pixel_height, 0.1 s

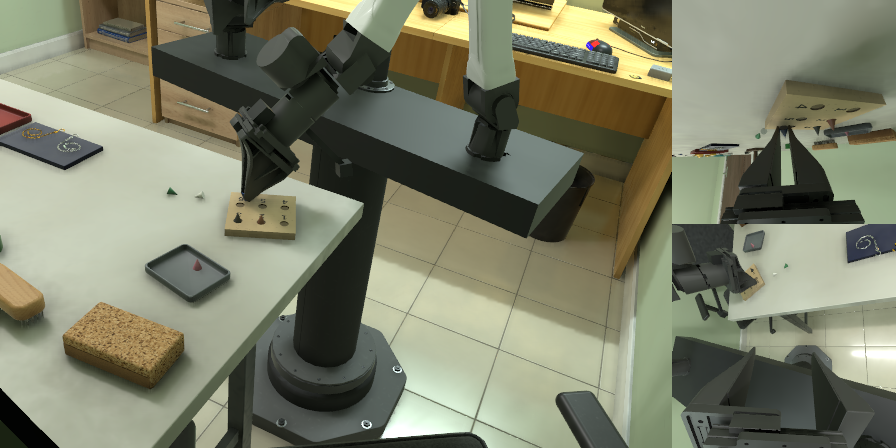R -150 324 1079, 12 79 -60, -77 46 44, 75. L -76 483 778, -65 71 -29, 41 0 -91, 11. Camera 508, 6 56 83, 99 -11 0

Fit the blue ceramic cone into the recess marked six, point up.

R230022184 L249191026500500500499
